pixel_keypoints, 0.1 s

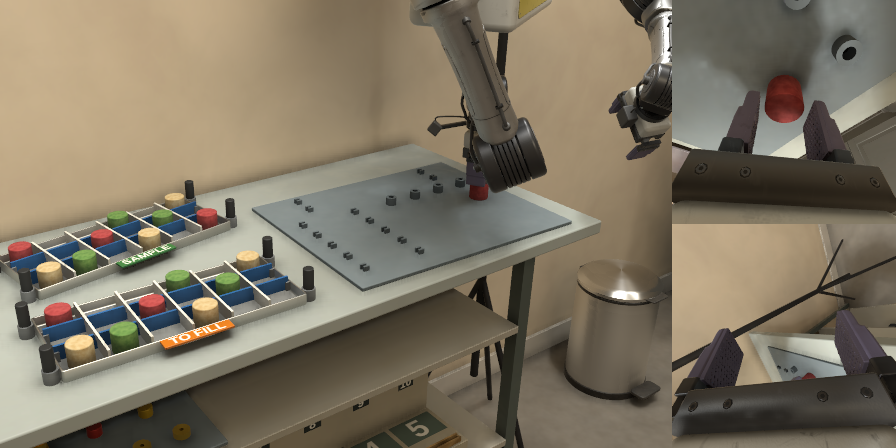R 585 -187 1573, -6 33 94, 23 92 -31, 94. L 299 -101 1630, 0 91 42, 45 -37 81, 46. Base. Camera 644, 0 -91 -42

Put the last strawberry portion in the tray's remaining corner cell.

R816317500 L645351503646425503636442503
